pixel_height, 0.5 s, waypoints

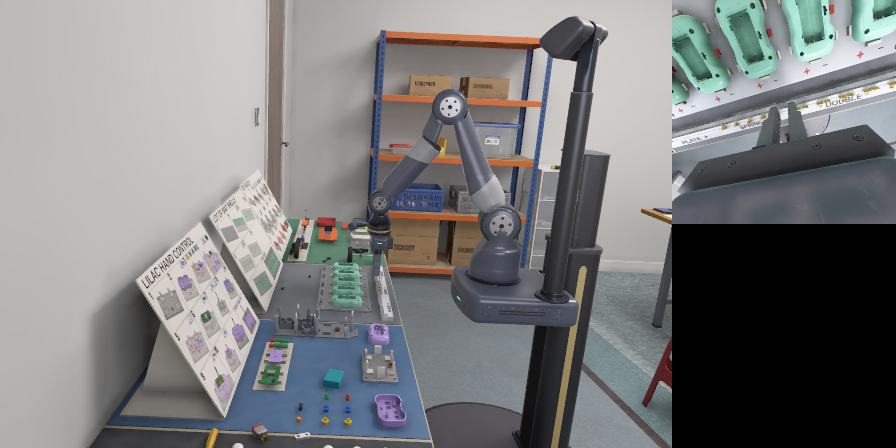R 149 536 1579, 0 100 1, 1 -1 100, 14. Base. Camera 582, 1 24 97, 100 -4 0

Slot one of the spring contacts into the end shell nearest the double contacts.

R378273041499500499500 B500500500
